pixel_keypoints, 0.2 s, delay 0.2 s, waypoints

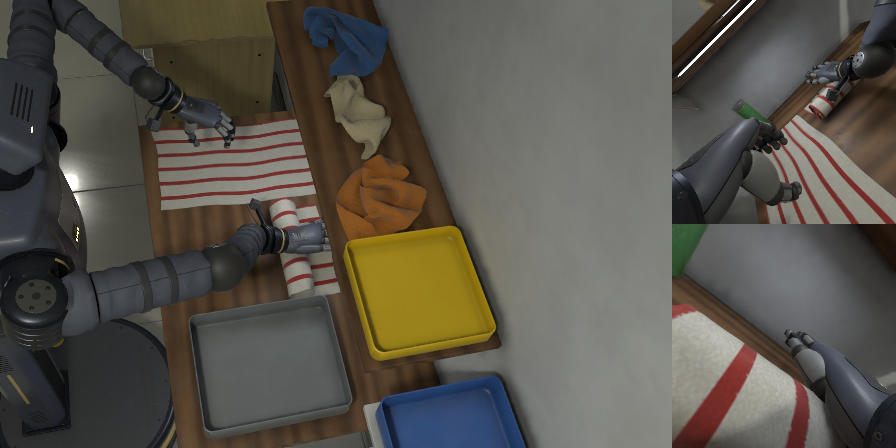R -33 56 1822, 39 39 83, 89 -39 -23, 28, tips 53 104 74, 27 144 97, 5 150 106, -18 145 97, -40 123 85. L -304 -199 1767, 5 53 84, -100 1 5, 59, tips 15 -10 124, 21 -84 125, 4 -84 125, -13 -85 121, -27 -87 110. Base. Camera 2424, 12 -53 -84

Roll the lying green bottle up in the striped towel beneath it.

R465499492478531492491522493t502500500i500500500m500503496r500500500l500500500 L365328500t500500500i500500500m500501500r500500500l500500500 B500500499
